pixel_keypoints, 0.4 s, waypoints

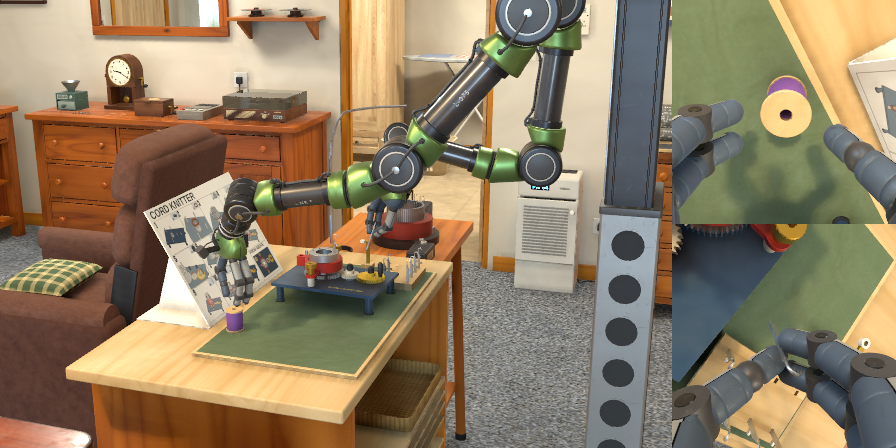R 99 15 2265, -35 81 47, -35 -58 73, 0, tips 0 -7 145, 12 5 147, -12 3 146. L -227 155 2001, 3 97 25, -58 -19 79, 52, tips 0 35 146, 12 -34 147, -12 -34 147. Base. Camera 795, -1 -96 -28

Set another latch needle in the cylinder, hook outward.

R557441492530498486522488478t500503499i500496498m500499499 L394525500389596501406610499t500500500m500500500 B500501500
